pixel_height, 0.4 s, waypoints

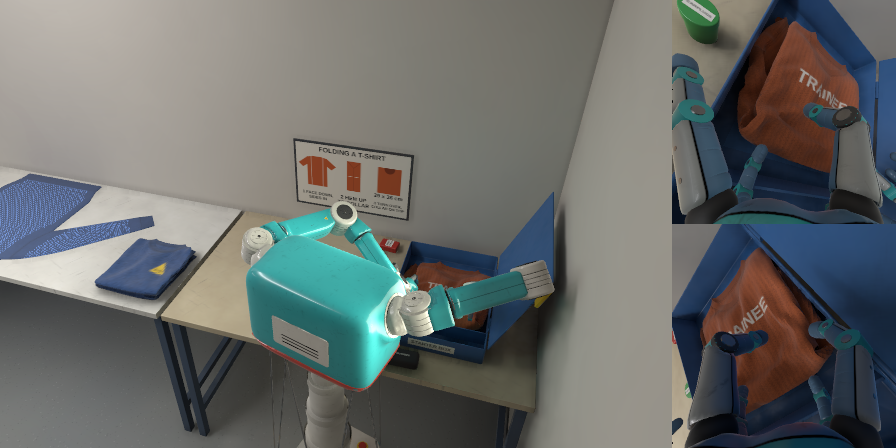R 473 1337 1404, 20 76 61, -24 65 -73, 71, tips 0 -32 123, 43 0 124, 0 53 123, -75 0 122. L 267 1342 1465, 39 70 60, 38 -71 59, 60, tips 0 36 123, 96 0 108, 0 -37 123, -96 0 108. Base. Camera 1456, 0 58 82, 100 1 0

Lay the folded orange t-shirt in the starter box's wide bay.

R470294150489500503501t500500500i500500499m500500500r500500500 L402273176475499516499t500500500i500500500m500500500r500500500 B500500500
